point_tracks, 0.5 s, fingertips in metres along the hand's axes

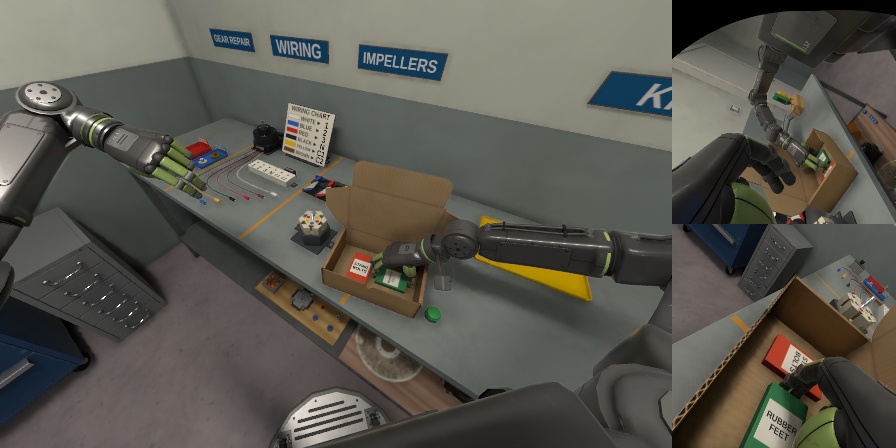R 154 148 618, 0 70 72, -92 -28 27, 80, tips 15 -1 125, 24 94 126, 6 93 126, -10 43 56, -22 42 51. L -287 -71 449, 48 45 75, -79 -15 60, 32, tips 15 -24 125, 24 -70 125, 7 -70 125, -10 -40 66, -22 -39 60. Base. Head -12 46. Camera 567, 0 -69 -72
0: (399.9, 250.0, 0.532)
1: (409.2, 283.0, 0.604)
2: (373.3, 270.4, 0.631)
3 thumb: (0.015, -0.001, 0.125)
4 index: (0.024, 0.094, 0.126)
5 middle: (0.006, 0.093, 0.126)
6 ring: (-0.010, 0.043, 0.056)
7 little: (-0.022, 0.042, 0.051)
10: (119.2, 144.9, 0.358)
11: (186.5, 186.9, 0.464)
12: (196.9, 188.3, 0.433)
13 thumb: (0.015, -0.024, 0.125)
14 index: (0.024, -0.070, 0.125)
15 middle: (0.007, -0.070, 0.125)
16 ring: (-0.010, -0.040, 0.066)
17 little: (-0.022, -0.039, 0.060)
base: (0.000, 0.000, 0.000)
head: (-0.208, 0.803)

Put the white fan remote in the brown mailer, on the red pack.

0: (405.5, 234.6, 0.491)
1: (417.9, 273.0, 0.562)
2: (373.2, 258.0, 0.593)
3 thumb: (0.015, -0.010, 0.124)
4 index: (0.024, 0.103, 0.125)
5 middle: (0.006, 0.104, 0.126)
6 ring: (-0.010, 0.041, 0.060)
7 little: (-0.022, 0.040, 0.056)
10: (119.1, 145.0, 0.358)
11: (186.4, 186.9, 0.464)
12: (196.8, 188.4, 0.433)
